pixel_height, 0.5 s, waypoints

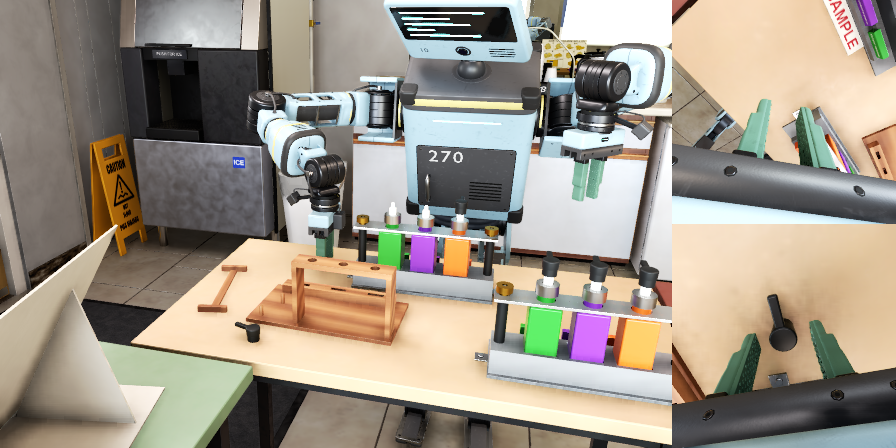R -25 546 1280, 0 100 0, 26 0 96, 51. L 472 325 1071, 0 100 0, -89 0 -46, 27. Base. Camera 576, 0 34 94, 100 0 0

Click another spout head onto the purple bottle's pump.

R324261016499502500500 L585192251 B500500500
